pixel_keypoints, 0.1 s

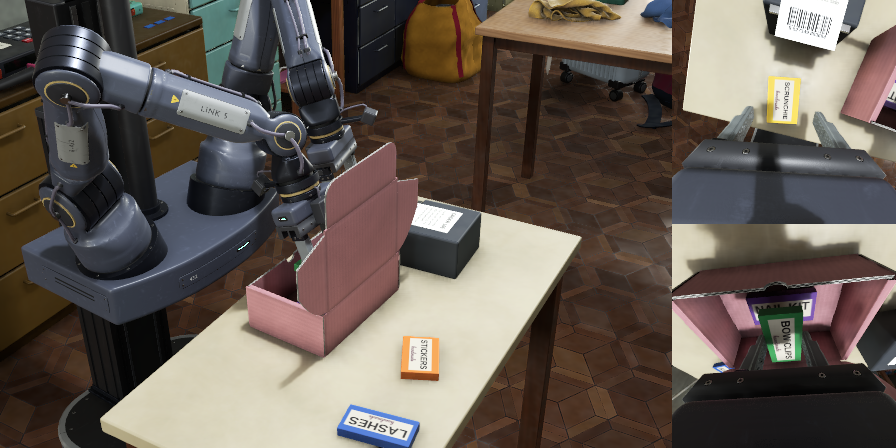R -15 66 1351, 31 91 28, 57 -42 71, 49. L 22 -50 1565, 29 87 39, -35 47 -81, 86. Base. Camera 1594, -2 -87 -50

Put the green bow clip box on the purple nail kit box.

R467487513479602514502574511 L495392507506499507524460507 B500500500
